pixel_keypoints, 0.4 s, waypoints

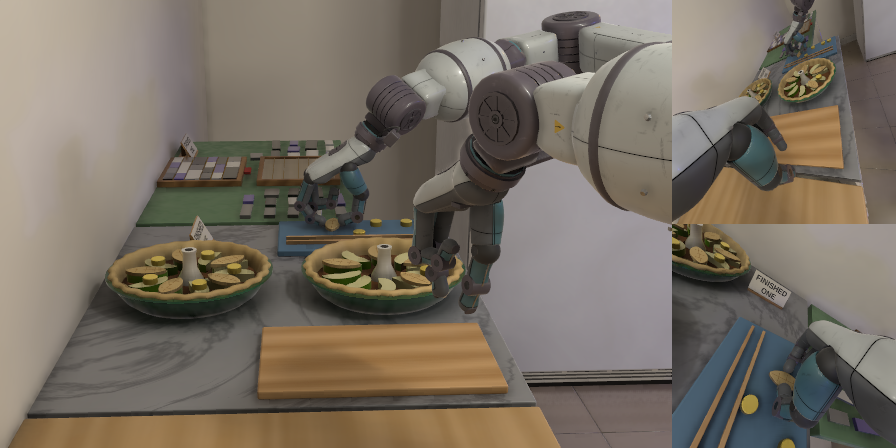R -9 2 1618, 1 95 31, -99 -3 11, 10, tips 24 35 133, 26 77 136, 9 54 86. L 132 72 977, 0 95 31, 54 26 -80, 14, tips 21 -34 153, 23 -83 155, 8 -54 93. Camera 513, 0 -95 -30

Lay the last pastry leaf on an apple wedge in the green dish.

R497400475503495478490496473t500503499i500497499m500500497 L620441501627604499605588502t500500500i500500500m500500500
